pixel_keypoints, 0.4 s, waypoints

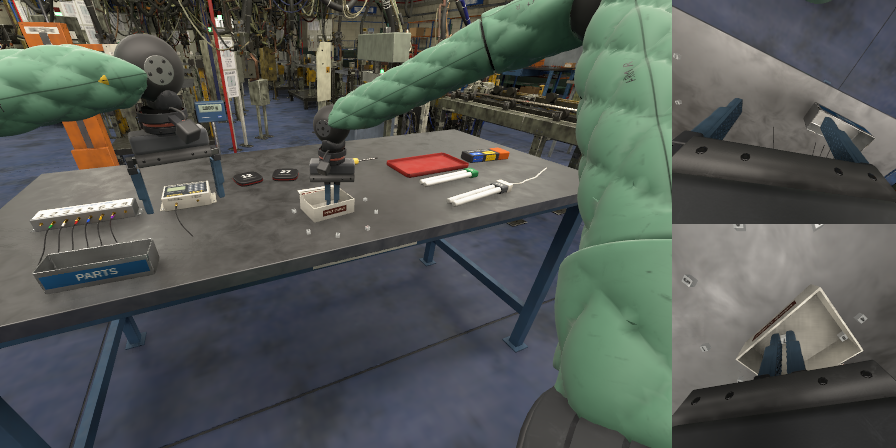R -10 -53 812, 0 86 51, -100 0 -1, 8. L -272 -48 548, 0 86 51, -83 28 -48, 110. Camera 393, 0 -86 -51

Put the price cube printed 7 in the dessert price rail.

R493377484498444486490445485 L331359497309473497386447498
